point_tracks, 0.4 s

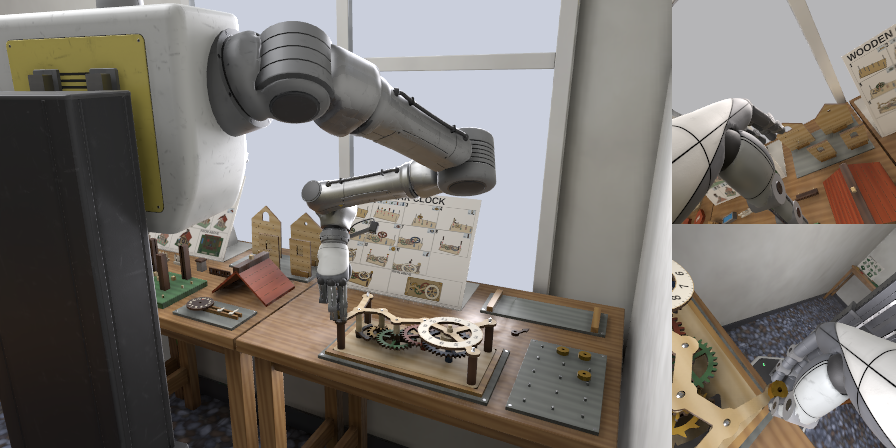R 8 191 1129, 2 95 30, -13 30 -95, 16, tips 16 32 134, 26 65 136, 7 64 135, -12 47 60. L -281 -168 1398, 2 96 29, -33 28 -90, 104, tips 9 10 133, 25 -112 135, 6 -113 135, -11 -113 131. Base. Camera 607, -2 -96 -29
0: (337.5, 259.1, 1.094)
1: (339.6, 307.0, 1.146)
2: (337.6, 314.5, 1.112)
3: (0.016, 0.032, 0.134)
4: (0.026, 0.065, 0.136)
5: (0.007, 0.064, 0.135)
6: (-0.012, 0.047, 0.060)
10: (227.1, 115.2, 1.363)
11: (218.3, 164.6, 1.342)
12: (241.9, 156.8, 1.453)
13: (0.009, 0.010, 0.133)
14: (0.025, -0.112, 0.135)
15: (0.006, -0.113, 0.135)
16: (-0.011, -0.113, 0.131)
base: (0.000, 0.000, 0.000)

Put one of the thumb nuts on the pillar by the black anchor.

0: (337.4, 259.8, 1.095)
1: (342.6, 310.1, 1.135)
2: (334.3, 312.6, 1.125)
3: (0.017, 0.050, 0.128)
4: (0.025, 0.056, 0.133)
5: (0.007, 0.059, 0.133)
6: (-0.011, 0.046, 0.060)
10: (227.2, 115.0, 1.362)
11: (218.5, 164.5, 1.341)
12: (242.0, 156.7, 1.453)
